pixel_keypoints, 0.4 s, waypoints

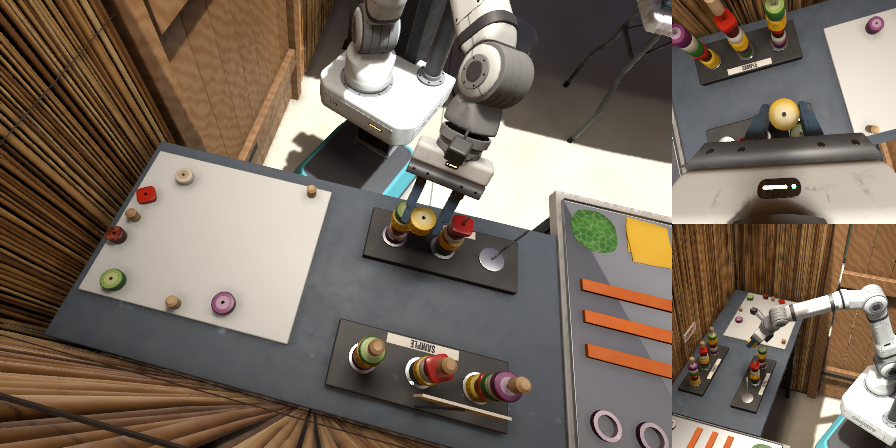R 138 -6 560, -28 81 52, -91 -40 13, 41. Camera 665, 6 -45 -89

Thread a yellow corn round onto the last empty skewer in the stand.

R690387485670501488635486482
